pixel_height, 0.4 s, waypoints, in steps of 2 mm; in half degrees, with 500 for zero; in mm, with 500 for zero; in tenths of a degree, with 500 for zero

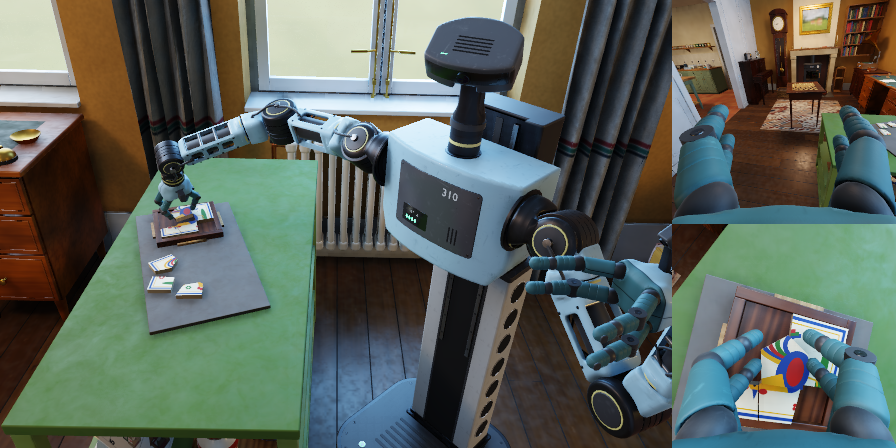R -436 809 1335, -12 90 41, 81 -15 56, 40, tips 19 -29 131, 19 27 131, -19 33 131, -19 -33 131. L 273 403 461, -98 7 -18, -18 7 98, 112, tips 19 66 131, 19 -66 131, -19 -66 131, -19 66 131. Base. Camera 1644, 1 54 84, 100 -2 0

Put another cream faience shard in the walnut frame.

R179210411500501499499i500500500m500494499r500505499 L567307621 B500500500
